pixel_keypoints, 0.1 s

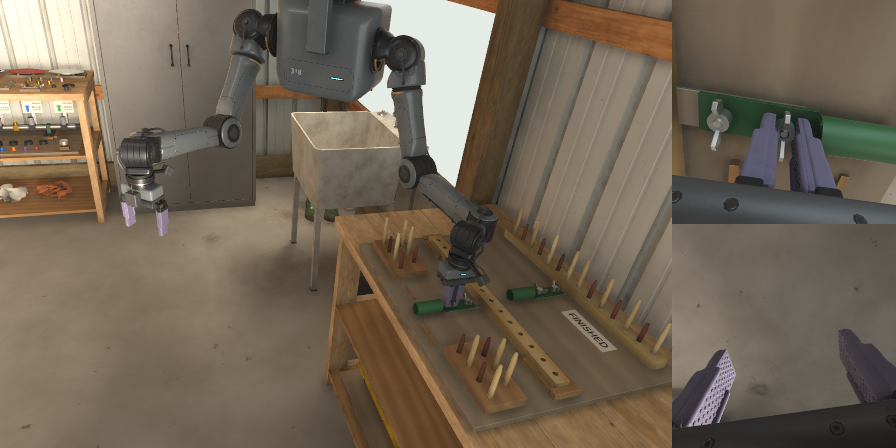R -505 3 1295, -9 86 50, 94 24 -26, 94. L 314 210 1334, -9 86 50, -95 7 -29, 17. Base. Camera 870, 9 -86 -50

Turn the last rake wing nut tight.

R306440500 L622560500604614498621611502 B500500500
